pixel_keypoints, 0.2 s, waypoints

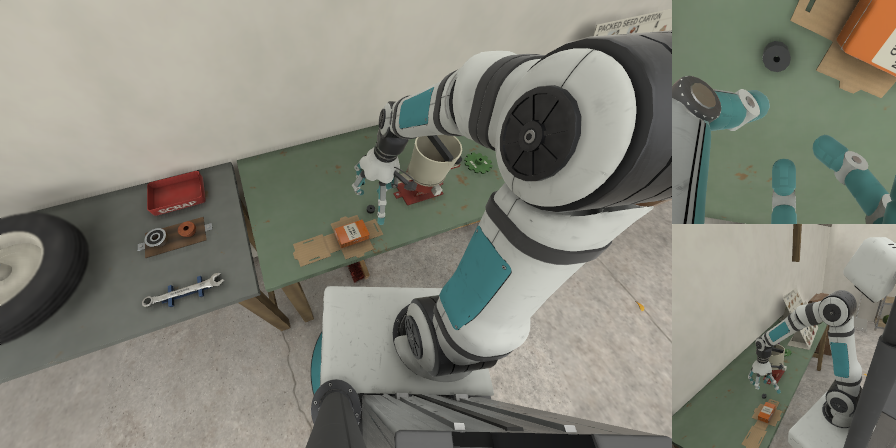R 102 -107 765, -12 44 89, -98 -19 -5, 44, tips 0 -30 146, 113 -36 129, 17 24 147, -18 25 147, -113 -37 129. Base. Camera 1581, 0 -48 -88

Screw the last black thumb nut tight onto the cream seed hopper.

R542421540540461533524456533i500500500m500500500r500500500l500500500 B500500500
